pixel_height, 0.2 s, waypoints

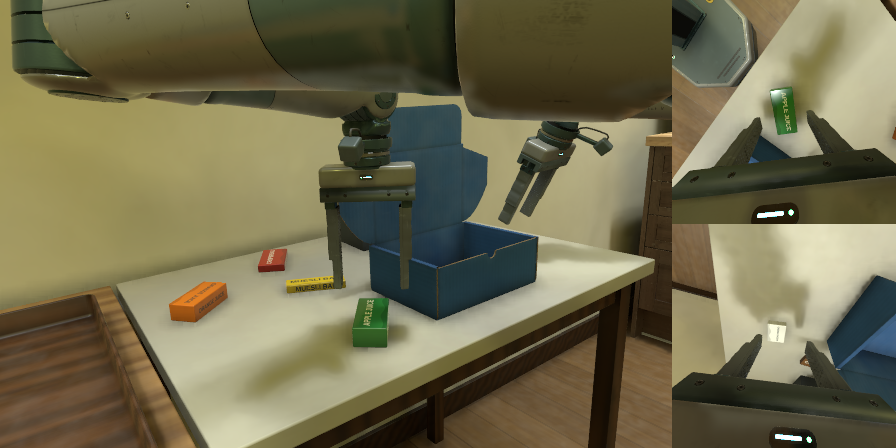R 374 234 968, -28 91 31, -75 -1 -66, 80. L 38 240 634, -1 100 0, -99 0 14, 84. Base. Camera 322, -1 24 97, 100 6 0

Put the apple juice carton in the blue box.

R508222058505498504500 L372292060500501499500 B500500500
